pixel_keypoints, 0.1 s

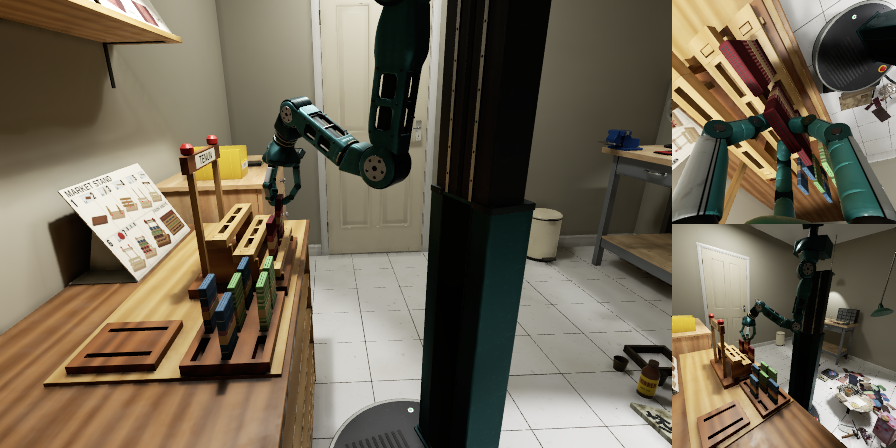R -155 -67 1017, -11 96 27, 53 28 -80, 25, tips 0 -24 152, 13 7 151, -21 12 153. Base. Camera 472, -3 -95 -32

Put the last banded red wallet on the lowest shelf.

R445399502440463496445467508t500503499i488494493m506497498 B500500500
